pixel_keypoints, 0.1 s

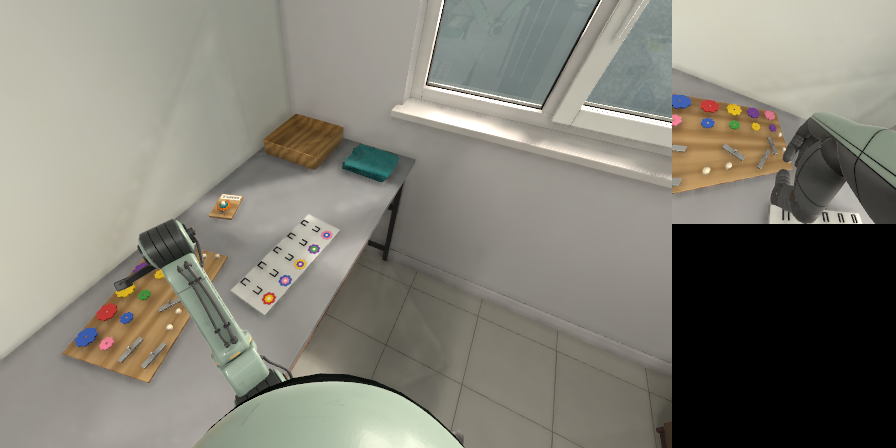R -381 122 752, 0 67 74, -58 -61 55, 5, tips 22 39 129, 24 74 130, 8 52 89, -13 49 80. Base. Head -4 48. Camera 829, 0 -67 -75

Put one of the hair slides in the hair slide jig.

R328526499350578496346564502t500500500i499500500m500500500r500500500 B540501526
